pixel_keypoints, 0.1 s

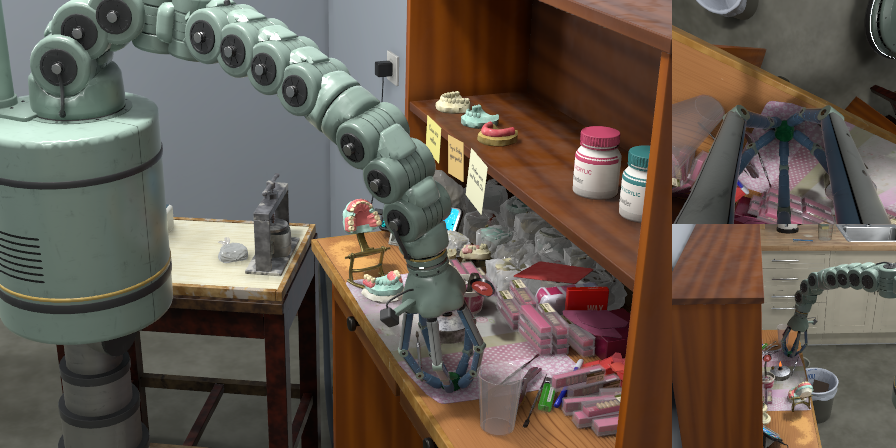R 172 232 1543, 21 87 44, 21 -48 85, 25, tips 0 -17 191, 17 -6 190, 11 16 192, -12 16 191, -18 -6 192. Camera 835, -1 -92 -39

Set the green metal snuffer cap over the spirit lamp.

R599628500612736504613719495t500511495i486505494m488485493r510485493l517506493
